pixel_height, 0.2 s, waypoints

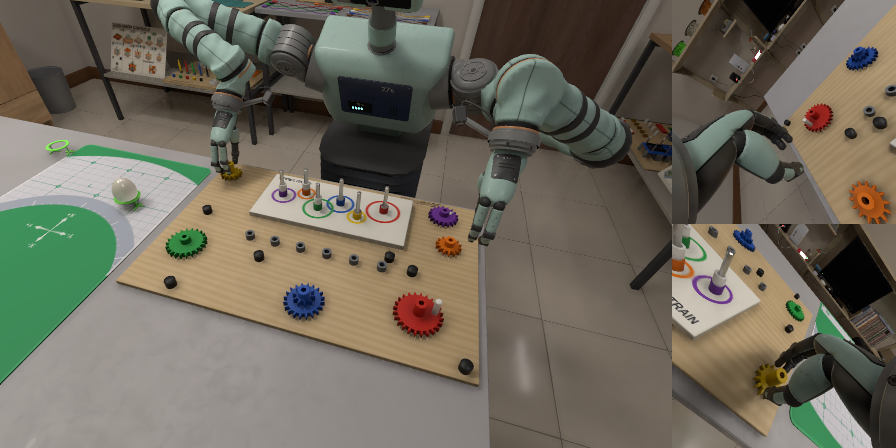R -223 443 676, 0 100 0, -29 0 -96, 29, tips 13 18 105, 20 60 106, 6 60 106. L 225 355 390, 0 100 0, 29 0 96, 29, tips 13 -19 104, 20 -60 105, 5 -60 105. Base. Camera 482, 2 67 74, 100 -3 0

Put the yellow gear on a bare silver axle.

R229164038500500500486t500507500i500492500m500494500 L477227126500500500499t500500500i499500500m500500500
